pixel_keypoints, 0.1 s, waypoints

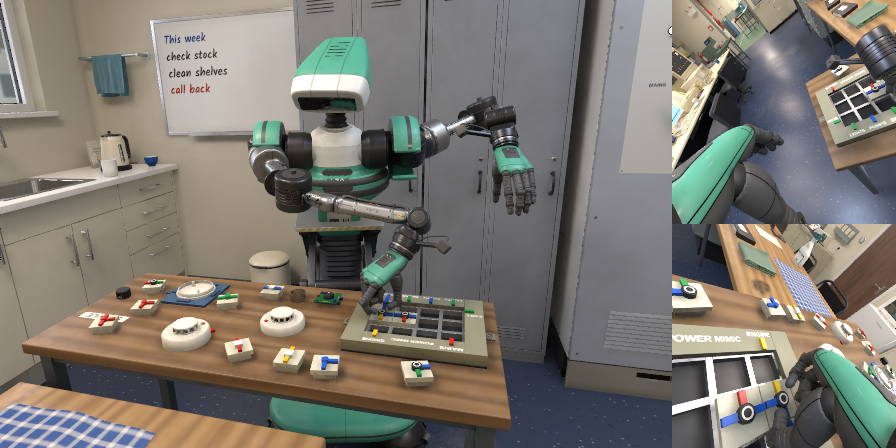R 101 198 954, -1 96 27, -87 12 -48, 16, tips 17 25 105, 17 68 106, 7 44 71, -10 41 64, -22 39 58. L 404 -49 1038, 4 96 27, 1 -28 96, 96, tips 15 12 123, 21 -106 124, 4 -106 125, -13 -107 122, -28 -104 102. Base. Camera 1287, -3 -96 -28

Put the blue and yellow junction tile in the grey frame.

R546536491550611490538616493t500501500i500500500m500500500r500500500l501500499 L669393500657460500675477500 B500500500
